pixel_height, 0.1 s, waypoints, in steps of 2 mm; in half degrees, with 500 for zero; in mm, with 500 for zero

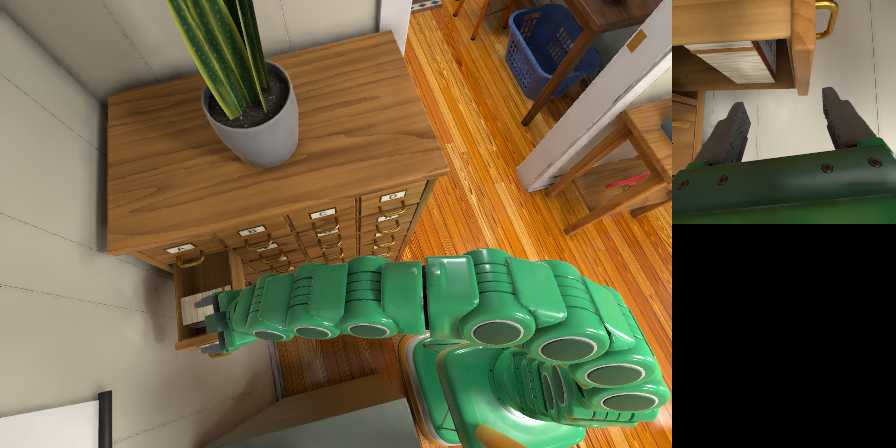R -293 678 49, -77 63 -8, 23 15 -96, 76. Camera 1896, -6 93 35, 100 6 0

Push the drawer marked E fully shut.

R225361597528507486500
